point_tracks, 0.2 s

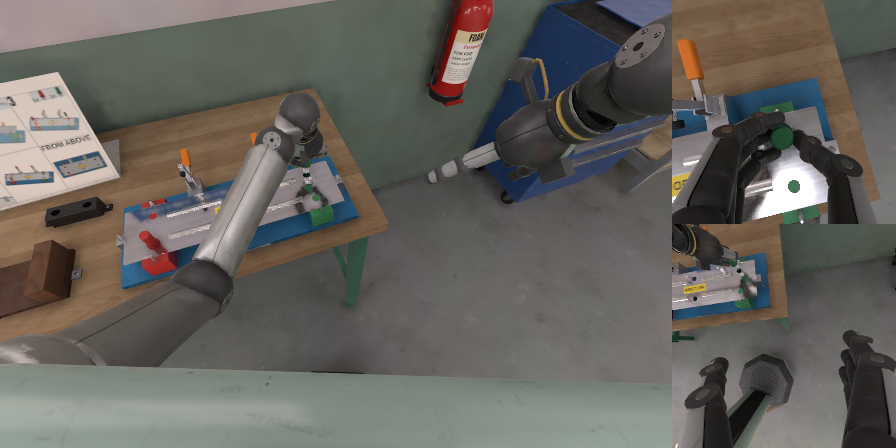R 218 -87 459, -22 17 96, 94 -21 26, 126, tips 0 -75 145, 23 74 147, 0 74 147, -23 74 147. L -82 -183 785, -6 10 99, 100 -3 6, 19, tips 0 17 145, 23 -8 144, 0 -19 148, -23 -9 145. Base. Camera 704, 0 -54 -84
0: (544.3, 130.9, 0.344)
1: (434.8, 175.4, 0.441)
2: (511.8, 159.9, 0.478)
3: (0.000, -0.075, 0.145)
4: (0.023, 0.074, 0.147)
5: (0.000, 0.074, 0.147)
6: (-0.023, 0.074, 0.147)
10: (302.0, 136.9, 0.666)
11: (311.6, 154.5, 0.787)
12: (297.1, 154.7, 0.784)
13: (0.000, 0.017, 0.145)
14: (0.023, -0.008, 0.144)
15: (0.000, -0.019, 0.148)
16: (-0.023, -0.009, 0.145)
base: (0.000, 0.000, 0.000)

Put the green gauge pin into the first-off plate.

0: (544.2, 131.1, 0.344)
1: (434.7, 175.6, 0.440)
2: (511.8, 159.9, 0.477)
10: (301.5, 139.9, 0.672)
11: (308.6, 157.3, 0.792)
12: (299.8, 157.5, 0.790)
13: (0.000, 0.008, 0.142)
15: (0.000, -0.007, 0.144)
